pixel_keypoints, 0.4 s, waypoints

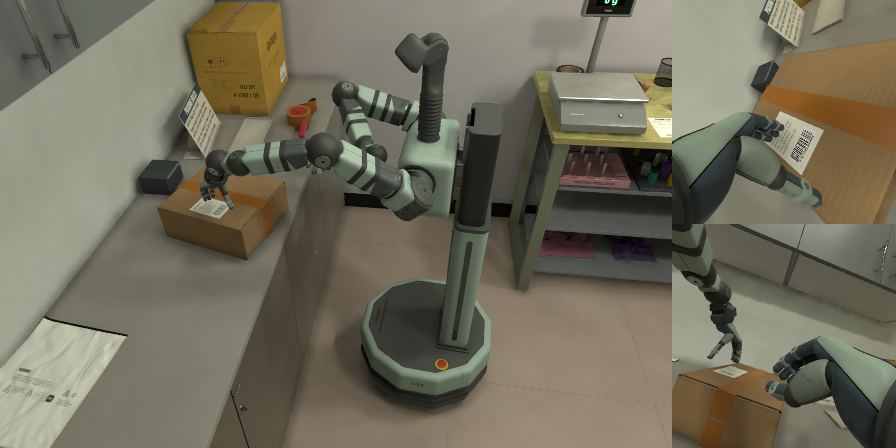R -73 -171 1570, -77 63 11, -64 -76 -10, 12, tips 13 27 104, 18 52 105, 3 52 106, -10 53 102. L -347 -69 1538, 14 77 62, 71 36 -61, 81, tips 13 11 103, 18 -89 104, 3 -90 105, -10 -90 102. Base. Camera 1895, -4 -76 -64

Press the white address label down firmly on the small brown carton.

R505378500478420500473411500t500500500i500500500m500500500r500500500 L357422511380478514359464509t500500500i500500500m500500500r500500500 B500500500
